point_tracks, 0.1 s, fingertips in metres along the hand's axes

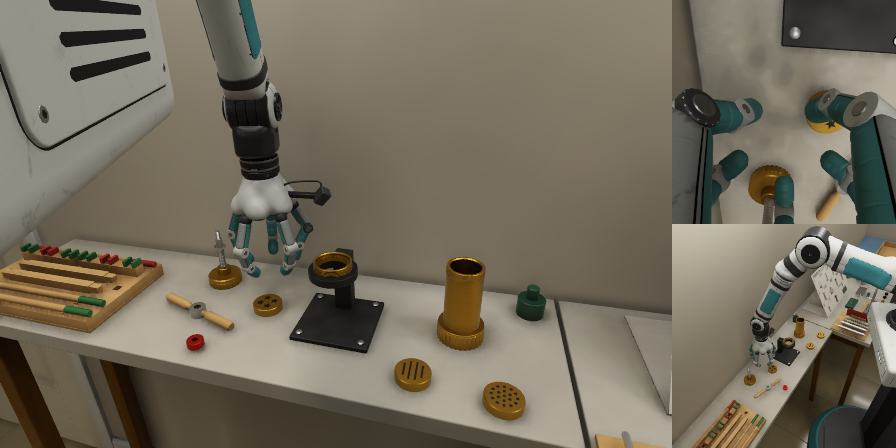R -110 57 746, 5 91 42, -93 20 -32, 66, tips 0 -41 147, 38 -13 147, 24 33 147, -24 33 147, -38 -12 147. Base. Camera 433, -5 -90 -42
0: (262.2, 190.7, 0.696)
1: (294.6, 251.2, 0.760)
2: (245.4, 262.4, 0.732)
3 thumb: (0.000, -0.041, 0.147)
4 index: (0.038, -0.013, 0.147)
5 middle: (0.024, 0.033, 0.147)
6 ring: (-0.024, 0.033, 0.147)
7 little: (-0.038, -0.012, 0.147)
base: (0.000, 0.000, 0.000)

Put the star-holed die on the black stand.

0: (260.9, 188.5, 0.690)
1: (292.5, 248.2, 0.759)
2: (245.0, 262.5, 0.722)
4 index: (0.038, -0.012, 0.148)
5 middle: (0.024, 0.033, 0.146)
6 ring: (-0.024, 0.033, 0.146)
7 little: (-0.039, -0.012, 0.147)
